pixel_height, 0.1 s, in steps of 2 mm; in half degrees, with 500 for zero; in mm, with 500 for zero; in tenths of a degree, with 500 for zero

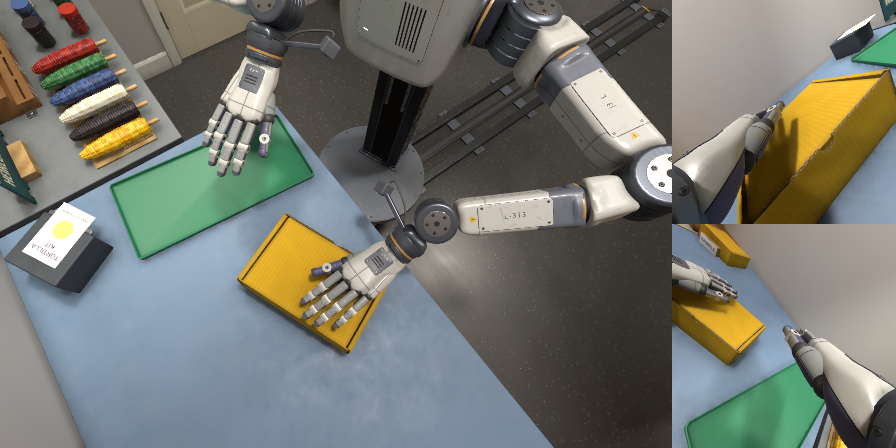R -114 556 378, -7 99 -16, -40 -17 -90, 30, tips 56 104 75, 27 143 97, 4 154 102, -17 145 97, -40 123 85. L 46 681 134, -32 93 -20, 74 38 55, 27, tips 56 -104 74, 27 -141 100, 4 -151 105, -18 -145 98, -40 -123 85. Base. Camera 1537, 5 93 36, 100 -5 0

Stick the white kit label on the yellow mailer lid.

R259139490500500500505t517484509i498492509m500495504r500499502 L341285428500500500501t500499500i500498496m500497495r500500500l500501500 B500500500
